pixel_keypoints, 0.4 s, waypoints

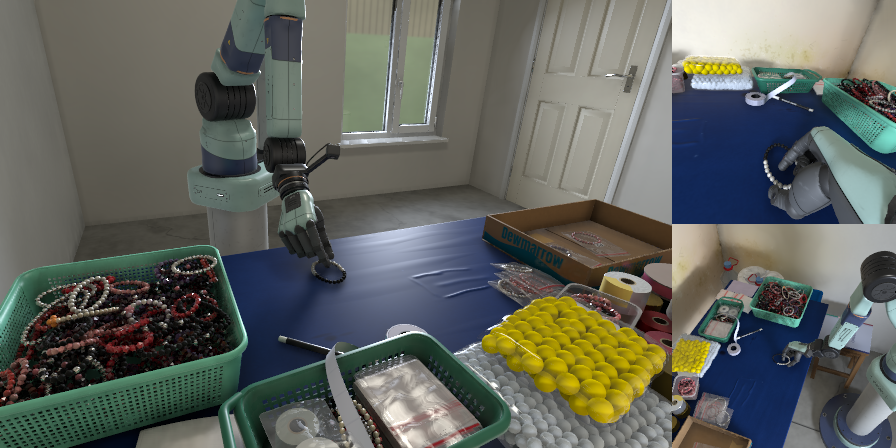R -17 63 765, 45 87 19, -14 28 -95, 12, tips 16 27 124, 15 64 126, 7 44 74, -10 41 65, -22 40 58. Camera 377, 4 -92 -39

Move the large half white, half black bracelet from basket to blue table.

R459439485492517499488531467t499485501i500516500m500500500r500499501l501499501
